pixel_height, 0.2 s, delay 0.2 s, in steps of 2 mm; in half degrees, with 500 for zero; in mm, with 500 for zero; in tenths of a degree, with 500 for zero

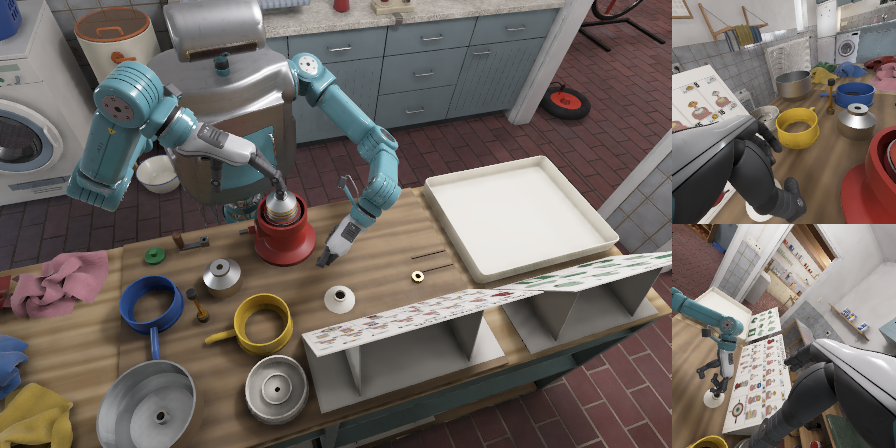R -132 493 458, 17 99 -2, 97 -17 -15, 96, tips 15 -12 123, 21 106 124, 4 106 125. L -1 819 546, -44 88 17, 33 -1 94, 27, tips 16 -18 107, 16 -75 108, 6 -44 75. Base. Camera 1767, 3 79 61, 100 -4 0

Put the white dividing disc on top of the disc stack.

R247187637t500500500i500500500 L336283440500488504499t500500500i500500500m500500500 B500500500
